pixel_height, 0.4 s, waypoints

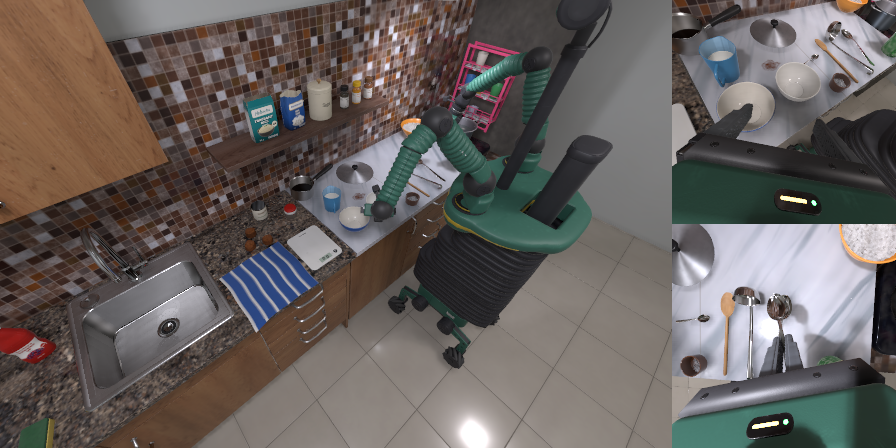R 560 797 1410, -23 96 16, 57 0 82, 7. L 158 839 862, 6 71 70, 100 0 -8, 104. Base. Camera 1218, -1 73 68, 100 2 0

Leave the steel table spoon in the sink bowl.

R439134422500500500493 L375211378500500500500 B501543500
